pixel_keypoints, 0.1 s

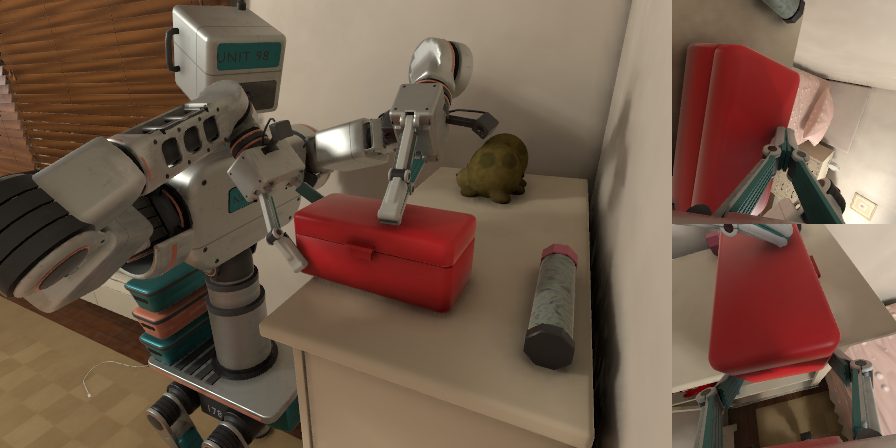R -21 35 631, 58 81 -5, -54 34 -76, 110. L 70 -16 514, -34 84 -42, -33 -52 -79, 0. Camera 635, -5 -92 -38

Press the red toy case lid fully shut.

R441440500507511497461557503 L578388505552489506557503513
